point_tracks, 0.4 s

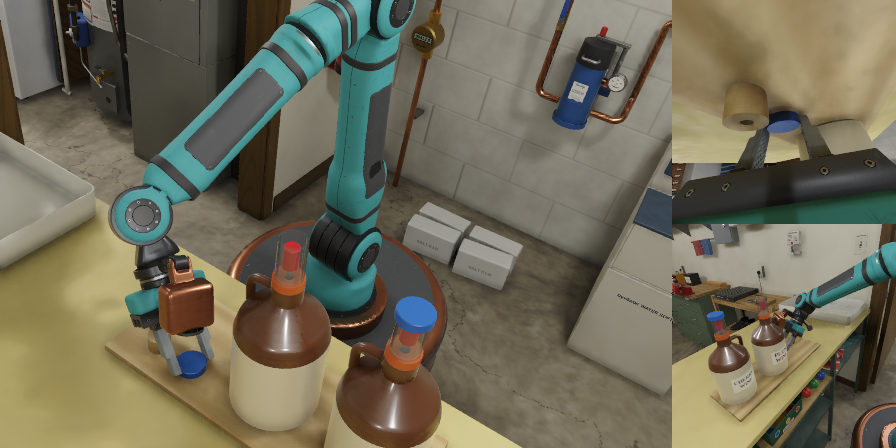R -215 200 940, 30 95 12, 76 -31 56, 44. Camera 1591, 14 -78 -61
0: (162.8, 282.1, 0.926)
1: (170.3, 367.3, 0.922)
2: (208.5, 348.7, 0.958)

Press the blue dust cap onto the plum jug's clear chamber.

0: (161.3, 271.6, 0.916)
1: (170.3, 356.8, 0.914)
2: (205.3, 340.4, 0.947)
